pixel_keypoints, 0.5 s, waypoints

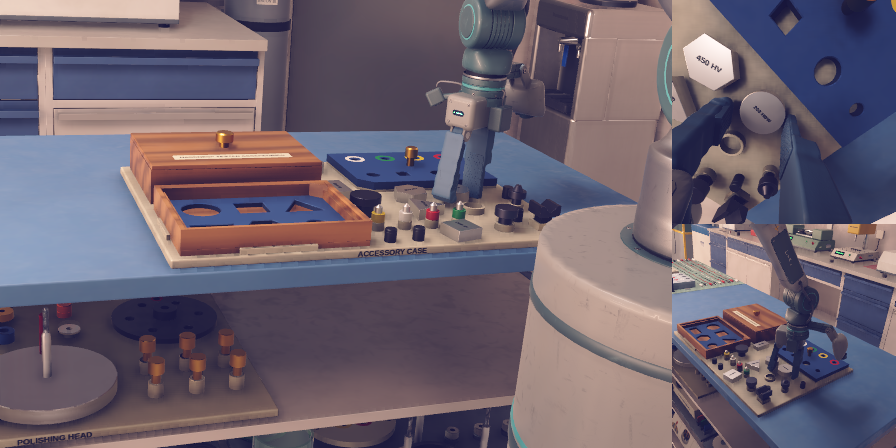R 201 -52 1514, -8 94 33, 64 -21 74, 61. Base. Camera 455, 8 -94 -33

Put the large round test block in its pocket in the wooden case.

R641329498616452498645438498
